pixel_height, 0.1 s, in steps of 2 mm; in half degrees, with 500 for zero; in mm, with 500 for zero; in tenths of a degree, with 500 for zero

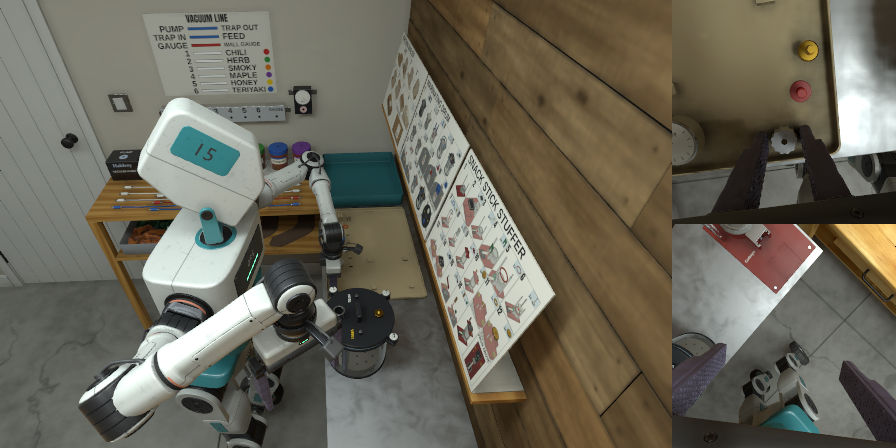R -67 702 378, 0 100 0, -81 0 -58, 128. L -17 1127 957, 0 100 0, 5 0 -100, 36. Base. Camera 1997, 0 66 75, 100 1 0

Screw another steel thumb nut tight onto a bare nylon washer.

R301378647 L332285435500500500464 B500500500
